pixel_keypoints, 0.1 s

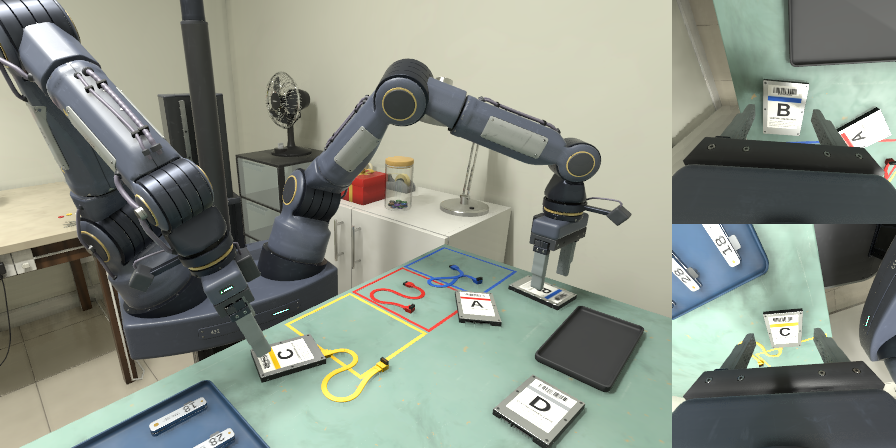R -120 150 585, 32 83 45, -40 -31 86, 84. L 411 98 776, 2 94 35, -82 21 -54, 82. Camera 1262, -1 -94 -35

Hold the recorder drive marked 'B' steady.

R379556500 L720499508696597508724574508
